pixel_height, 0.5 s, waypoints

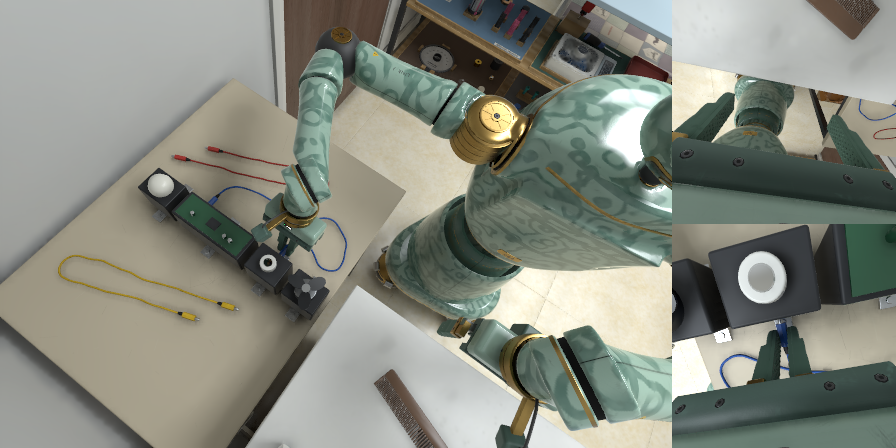R -23 727 234, -16 96 -22, -82 -1 57, 10. L 270 533 18, 6 99 12, -81 -2 58, 110. Base. Camera 775, 10 92 37, 99 -11 0

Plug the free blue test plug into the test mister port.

R282251048501500499490 L478354242499500500500
